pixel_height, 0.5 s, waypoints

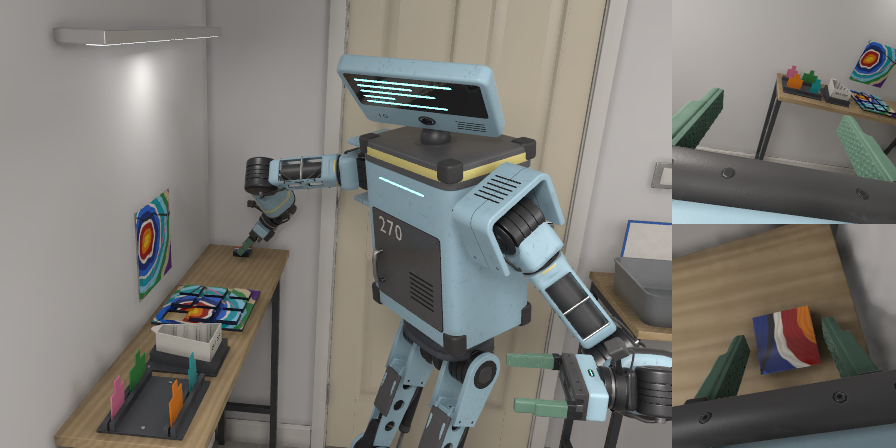R -280 756 1979, -64 77 7, 10 0 99, 71. L 312 523 838, -98 7 16, 16 -5 99, 110. Base. Camera 782, 2 31 95, 100 -5 0

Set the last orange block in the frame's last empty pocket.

R243246026500500500473 L517380258 B500500500
